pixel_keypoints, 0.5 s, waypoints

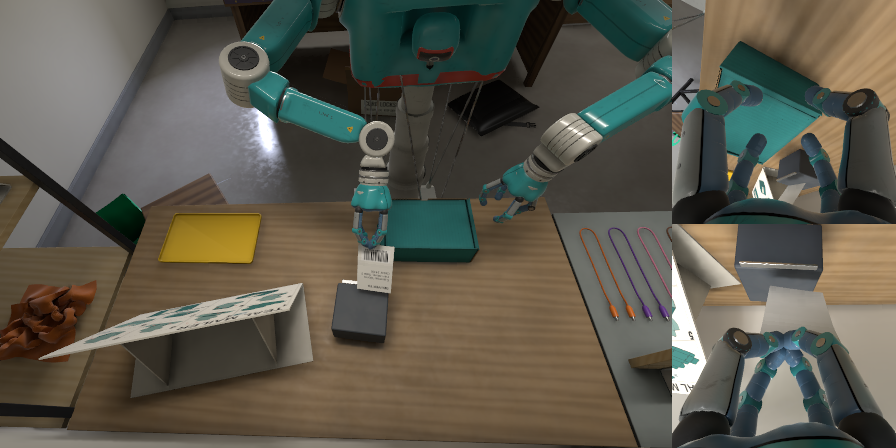R 70 41 702, -4 97 23, 63 21 -75, 0, tips 0 -8 121, 6 0 122, 0 5 122, -5 0 118. L 377 -40 767, -19 52 83, 93 37 -2, 52, tips 0 32 123, 32 0 123, 0 -33 123, -32 0 123. Base. Camera 810, -7 -52 -85

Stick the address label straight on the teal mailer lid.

R584376579576456575586457573t500512492i477500482m500476481r516500489 L662438480659502463629472506t500500500i500500500m500500500r500500500 B500500500
